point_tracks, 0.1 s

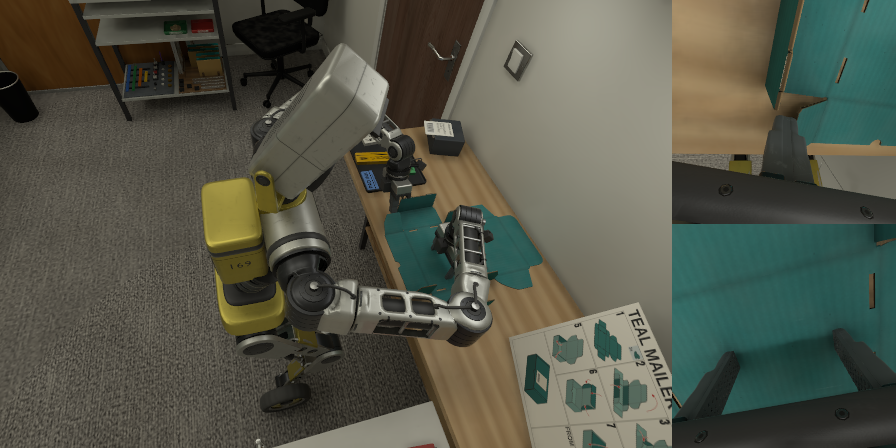R 312 109 1067, -6 58 81, 26 79 -55, 90. L 178 -48 1129, 0 77 64, 26 62 -74, 0. Base. Camera 919, 7 -58 -81
0: (454.5, 237.5, 0.970)
1: (433.5, 244.6, 1.097)
2: (449.1, 276.3, 1.037)
10: (396.4, 174.8, 1.052)
11: (393.5, 209.5, 1.122)
12: (391.1, 205.8, 1.136)
base: (0.000, 0.000, 0.000)

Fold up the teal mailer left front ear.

0: (453.2, 240.7, 0.980)
1: (432.3, 247.1, 1.108)
2: (447.6, 278.9, 1.047)
10: (401.3, 181.9, 1.031)
11: (398.1, 217.2, 1.100)
12: (395.5, 213.3, 1.115)
